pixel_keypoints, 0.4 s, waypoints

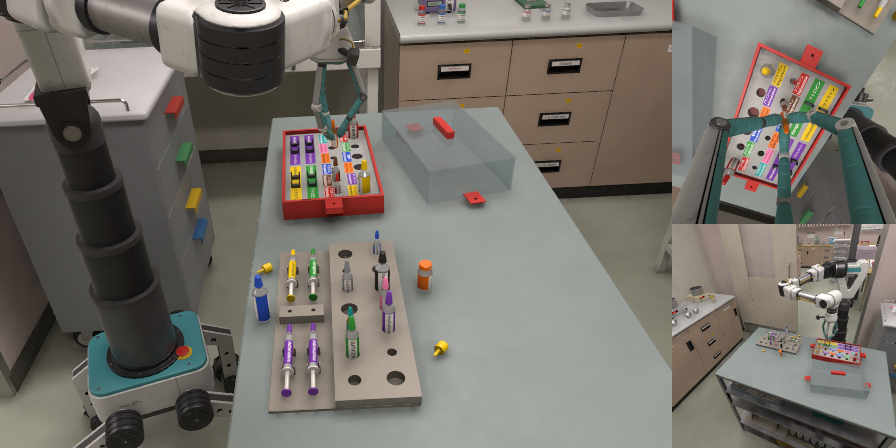R -3 -178 1119, 3 82 57, -100 0 6, 6, tips 0 -9 199, 10 6 199, -7 4 199. Base. Camera 629, -4 -82 -57

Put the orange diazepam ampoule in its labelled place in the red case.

R491271583498353579489354578t500511496i485491494m516492493 B500499500
